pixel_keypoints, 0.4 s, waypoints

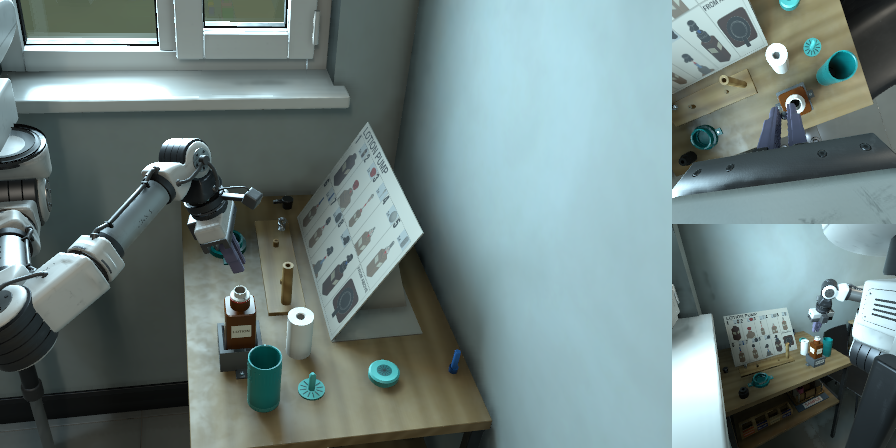R -175 68 1266, 29 77 57, 1 60 -80, 10. Base. Camera 1034, 8 -80 -59

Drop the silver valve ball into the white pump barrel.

R372489491399561490397575493 B500500500
